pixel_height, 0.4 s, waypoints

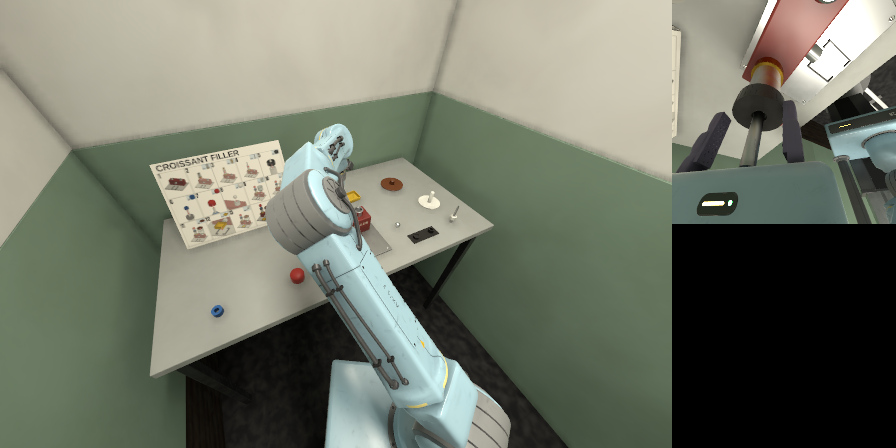R -5 462 556, 0 100 0, 96 0 -30, 65. Base. Head 5 45. Camera 646, 0 71 70, 100 0 0

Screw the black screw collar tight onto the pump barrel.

R334200184500478501500 B500500500 E500500
